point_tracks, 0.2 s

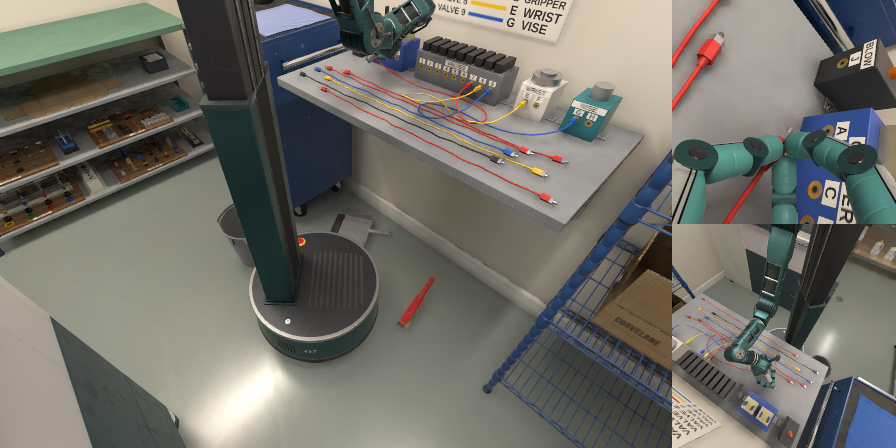R 136 -587 1179, -24 -10 97, 70 -71 10, 4, tips 0 -10 149, 8 5 153, -10 6 150. Base. Camera 1391, -3 -69 -72
0: (387.6, 39.1, 1.063)
1: (371.8, 55.8, 1.178)
2: (376.6, 51.2, 1.180)
3: (0.000, -0.010, 0.149)
4: (0.008, 0.005, 0.153)
5: (-0.010, 0.006, 0.150)
base: (0.000, 0.000, 0.000)

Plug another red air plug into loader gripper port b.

0: (377.9, 34.9, 1.045)
1: (367.9, 51.7, 1.164)
2: (375.5, 46.3, 1.163)
3: (0.000, 0.010, 0.135)
5: (0.019, -0.011, 0.125)
base: (0.000, 0.000, 0.001)
